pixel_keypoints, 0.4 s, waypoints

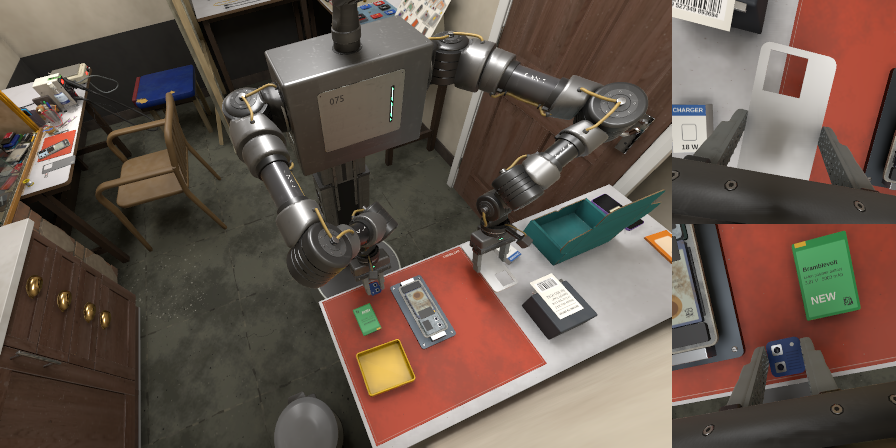R 119 196 958, 21 81 55, -93 34 -14, 35. L 445 111 901, 20 78 59, -93 34 -14, 75. Base. Camera 940, -9 -58 -81

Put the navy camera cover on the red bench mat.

R531556520546592520527604518 L656508500639563501663548499 B500500500
